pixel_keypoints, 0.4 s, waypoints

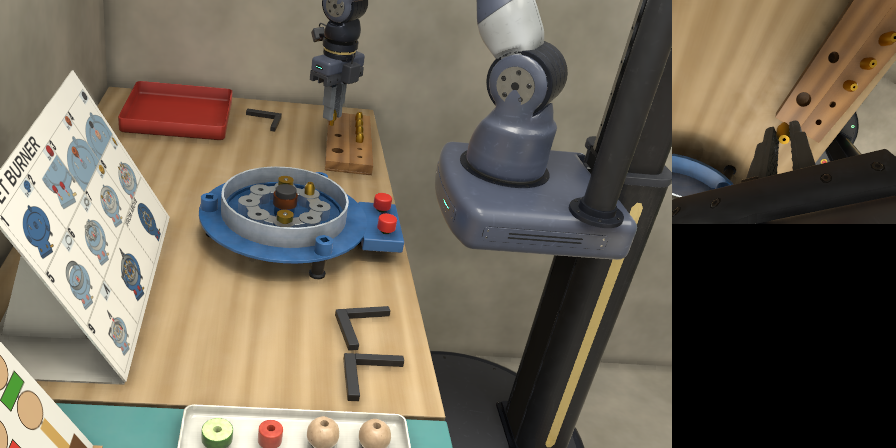R -7 -230 1516, -11 85 52, 66 -33 68, 16. Base. Camera 701, 11 -85 -51

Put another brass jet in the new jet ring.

R453261406447355412449350408 B500500500
